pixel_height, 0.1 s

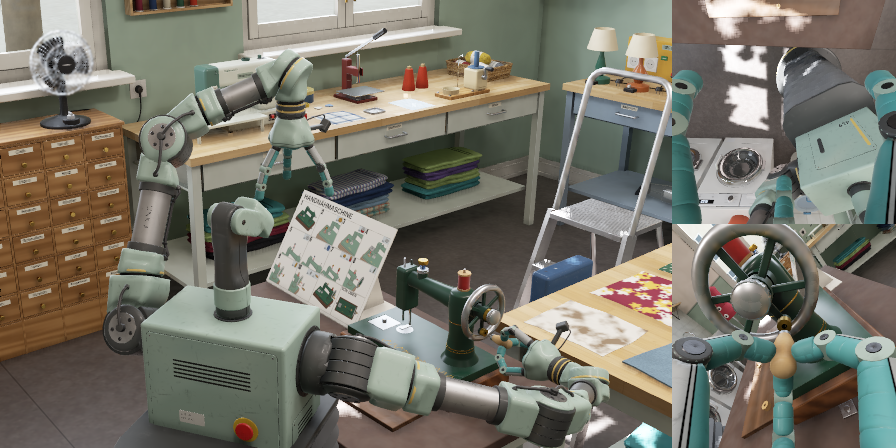R 379 983 1785, -62 0 78, 25 95 20, 16, tips 0 -16 132, 14 8 131, -14 7 131. L -92 598 1751, 0 100 0, 94 0 -34, 142, tips 0 82 147, 71 -41 147, -71 -41 147. Base. Camera 1150, 0 36 93, 100 0 0

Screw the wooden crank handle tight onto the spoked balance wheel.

R496338167500500500485t500503498i495497497m505496496 L291185552 B500500500
